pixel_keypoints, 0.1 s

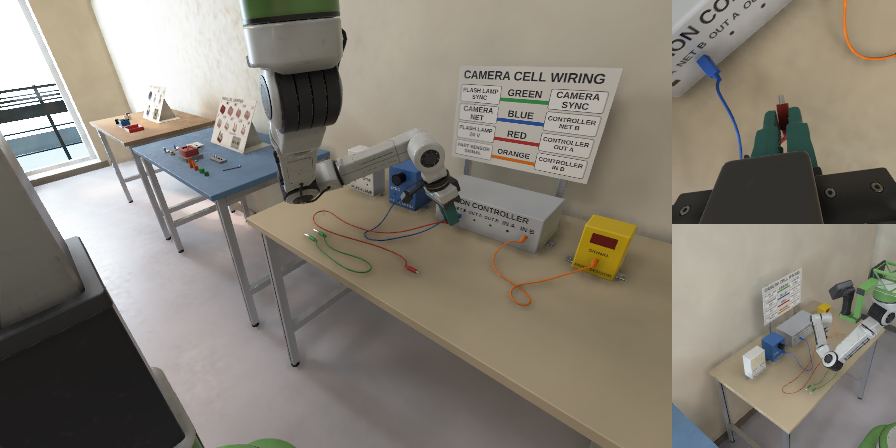R 321 -16 944, 46 71 54, 27 47 -84, 11. Base. Camera 595, -8 -86 -51

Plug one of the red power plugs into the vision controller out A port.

R607443504614487505619492516
